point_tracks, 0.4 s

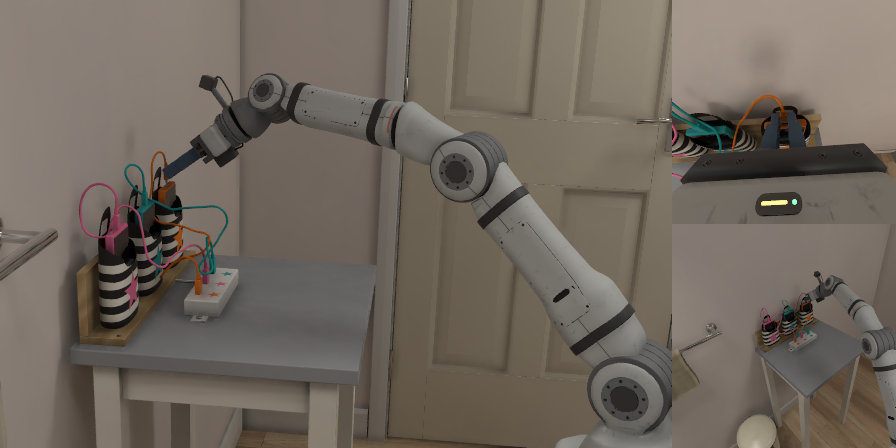R -288 -96 1604, -82 53 24, 10 -28 96, 11. Base. Camera 1409, 3 -96 -28
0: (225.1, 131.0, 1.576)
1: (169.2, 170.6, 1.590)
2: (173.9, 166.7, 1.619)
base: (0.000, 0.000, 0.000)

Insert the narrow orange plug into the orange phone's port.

0: (225.2, 140.4, 1.581)
1: (170.4, 179.1, 1.600)
2: (173.4, 176.5, 1.619)
